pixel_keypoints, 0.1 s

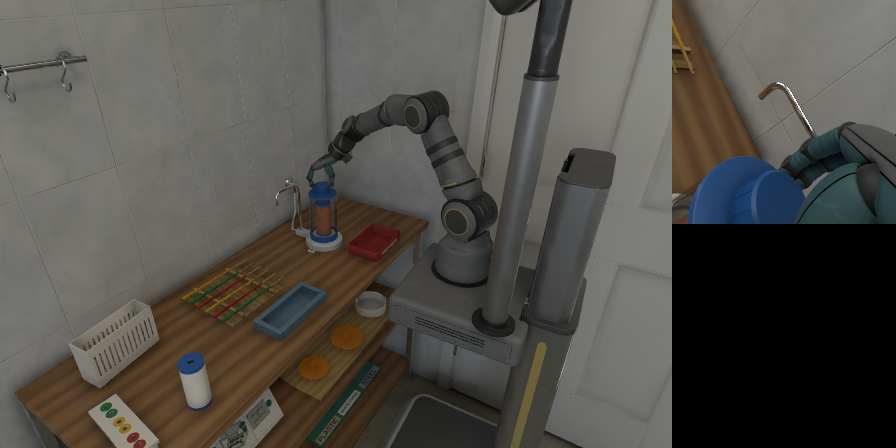R -45 -119 1419, 3 87 49, -98 -6 18, 40, tips 11 11 104, 17 64 105, 3 64 105. Base. Camera 783, -2 -88 -48

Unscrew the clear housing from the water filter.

R484389500492441508479444491t502533490i499476493m501486496 B500500500
